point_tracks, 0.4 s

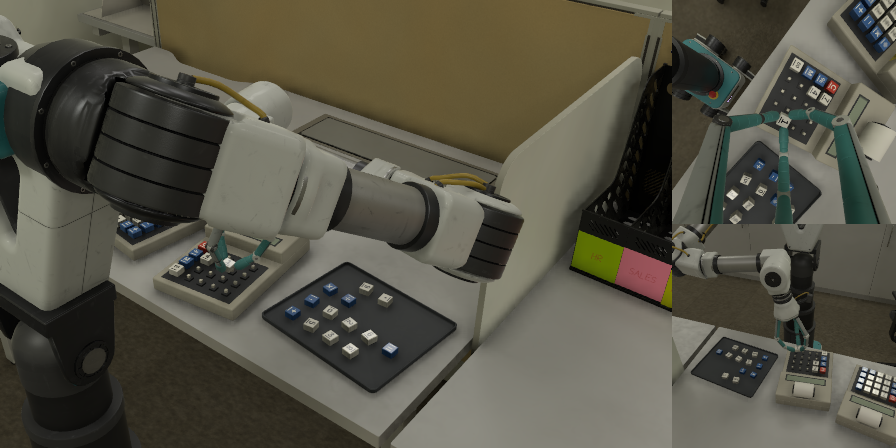R -177 61 1260, -24 74 63, 50 -46 73, 19, tips 0 -15 199, 14 7 200, -15 8 199. Camera 821, 1 -84 -55
0: (238.5, 205.0, 1.185)
1: (219.9, 266.3, 1.246)
2: (234.1, 254.7, 1.274)
3: (0.000, -0.015, 0.199)
4: (0.014, 0.007, 0.200)
5: (-0.015, 0.008, 0.199)

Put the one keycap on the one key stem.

0: (213.0, 204.3, 1.221)
1: (195.9, 259.5, 1.290)
2: (204.6, 252.4, 1.307)
3: (0.000, -0.014, 0.199)
4: (0.009, 0.006, 0.198)
5: (-0.010, 0.007, 0.198)
